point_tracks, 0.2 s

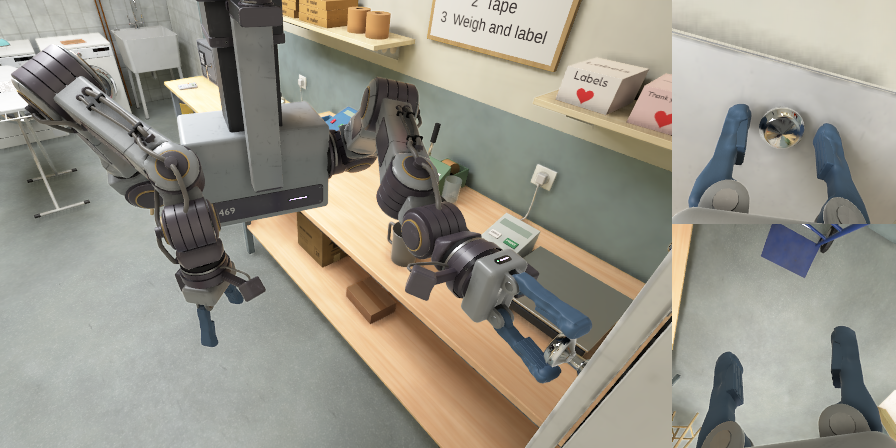R -178 146 604, 6 82 57, -24 57 -79, 72. L 194 107 341, 43 56 -71, -2 79 61, 52. Base. Camera 1820, 2 -79 -61
0: (201.8, 257.3, 0.536)
1: (234.9, 295.1, 0.640)
2: (207.1, 339.6, 0.568)
10: (463.8, 259.1, 0.426)
11: (539.3, 366.8, 0.363)
12: (569.5, 318.1, 0.319)
base: (0.000, 0.000, 0.000)

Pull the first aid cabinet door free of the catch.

10: (471.7, 265.8, 0.418)
11: (557.9, 365.4, 0.342)
12: (572.3, 343.8, 0.323)
